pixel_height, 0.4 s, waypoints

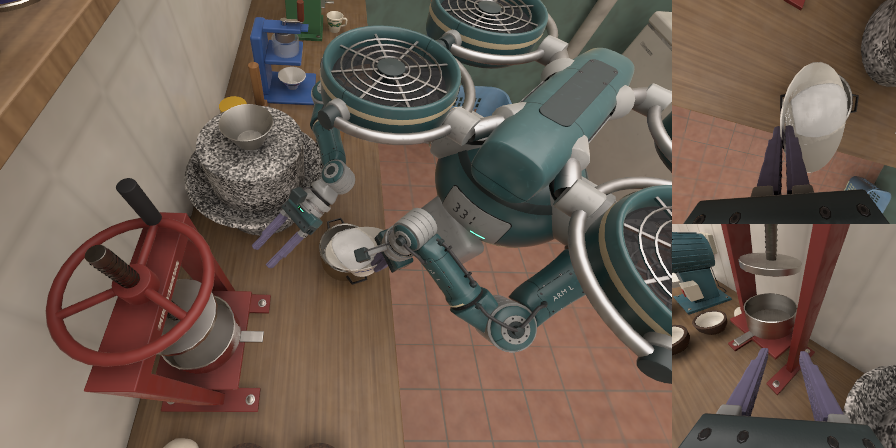R -120 642 309, -67 50 -55, -63 0 78, 45. L 134 699 312, -12 98 13, -43 -17 89, 4. Camera 882, 5 85 52, 100 -5 0

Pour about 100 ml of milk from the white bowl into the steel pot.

R264253240500499500500 L375262189494500497496
